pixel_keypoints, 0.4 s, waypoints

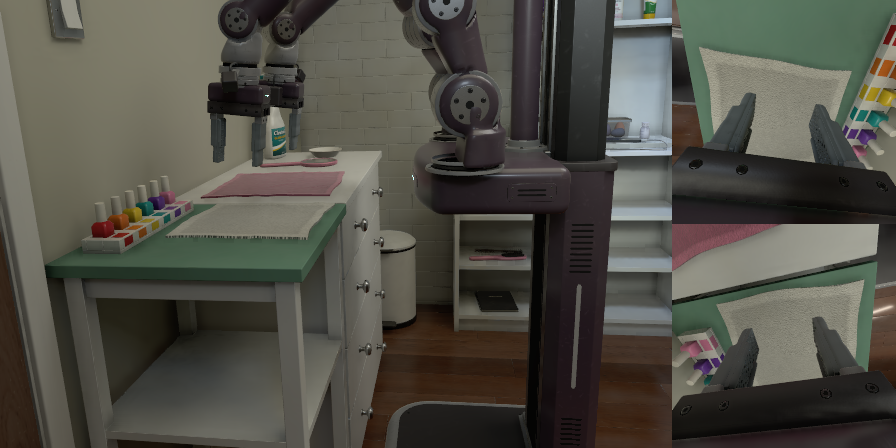R -123 -170 1264, -7 96 28, 98 12 -18, 60. L -169 -116 1053, -7 96 28, -98 -12 18, 60. Base. Camera 1086, -4 -97 -25

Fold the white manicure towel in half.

R430381517415466514452466514 L397400544381498540424500541
